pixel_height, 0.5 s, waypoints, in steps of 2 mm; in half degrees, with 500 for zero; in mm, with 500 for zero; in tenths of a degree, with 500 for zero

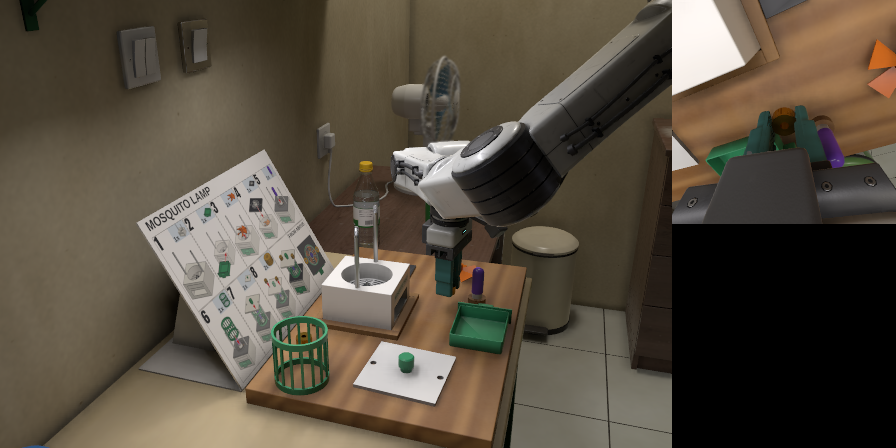R 185 526 1006, 0 100 0, 51 0 86, 25. Base. Camera 1359, -1 37 93, 100 3 0

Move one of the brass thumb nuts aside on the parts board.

R449289408501500500490 B500500500
